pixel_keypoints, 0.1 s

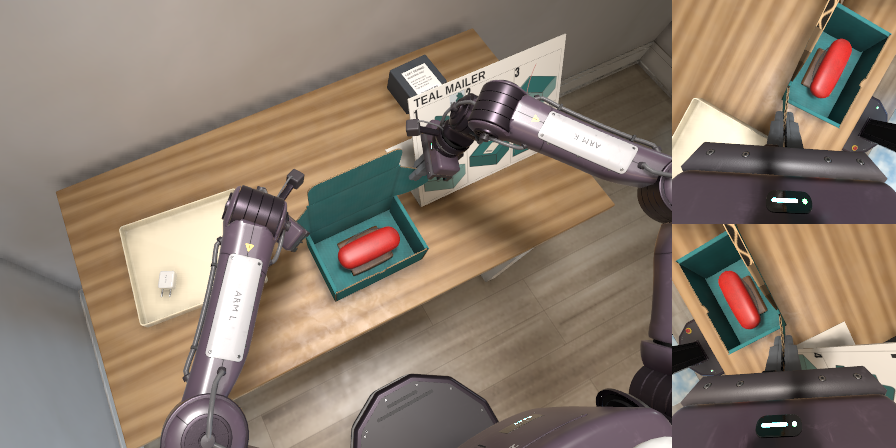R 172 -110 943, -34 37 86, -7 -93 37, 2. L -87 10 893, 22 12 97, 75 62 -24, 2. Base. Camera 1025, 0 -38 -93

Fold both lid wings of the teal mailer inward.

R608388494577436496578418499 L441501497465513499454503499 B500500500
